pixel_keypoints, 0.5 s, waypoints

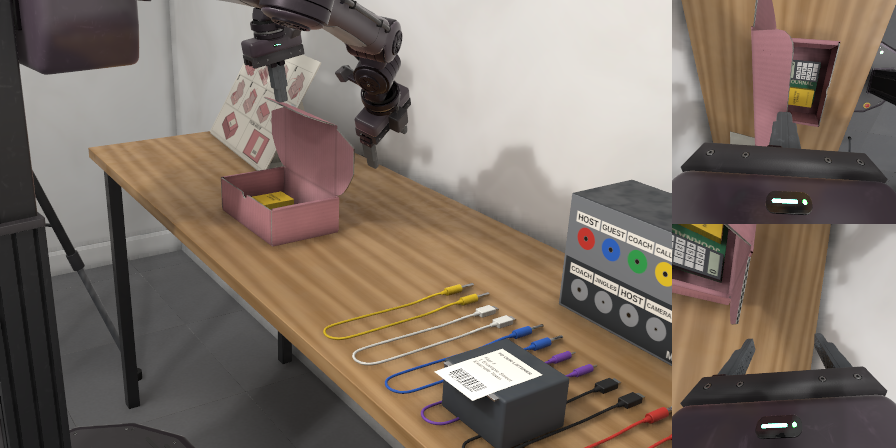R 98 -152 1613, 13 54 83, 59 -72 37, 86. L -110 -257 1683, 14 88 45, -84 34 -41, 0. Base. Camera 1446, 1 -93 -37

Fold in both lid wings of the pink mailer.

R545318501534408500565353501 L439190523428286513470267532 B500500500
